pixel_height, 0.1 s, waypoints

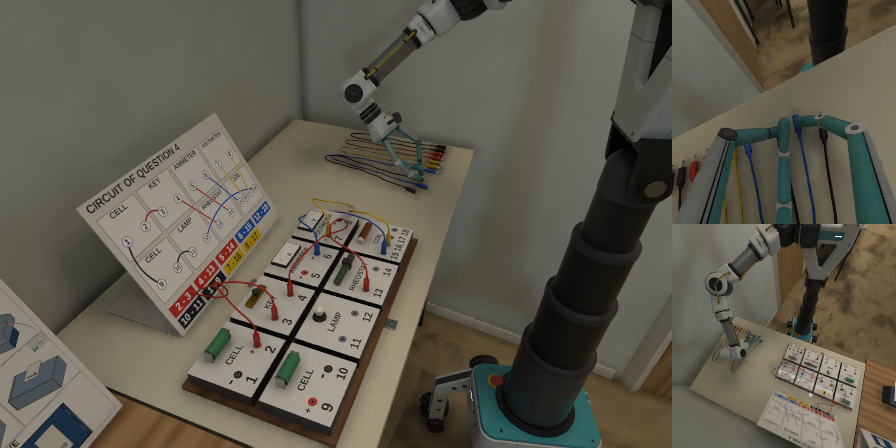R 240 678 1140, 66 70 -29, -75 59 -30, 19, tips 0 -1 198, 23 12 199, 18 -10 178. Base. Camera 711, 0 60 80, 100 0 0

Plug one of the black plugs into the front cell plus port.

R411160053494507504501t500499500i499502500m500500500 B500500500
